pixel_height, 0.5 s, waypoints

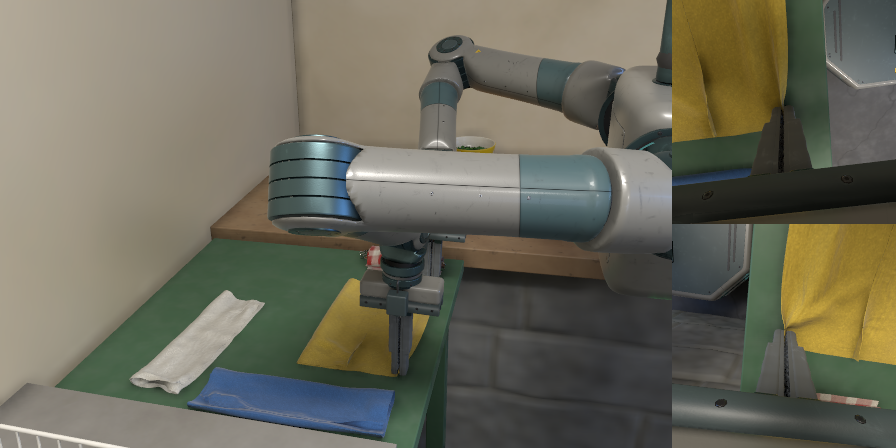R 167 681 1241, -3 100 1, -96 -3 27, 2. L 81 681 973, -2 100 1, 96 2 -28, 2. Base. Camera 694, -2 39 92, 100 4 0

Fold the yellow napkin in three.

R422273044497501486498 L390348045496499487498 B500500500
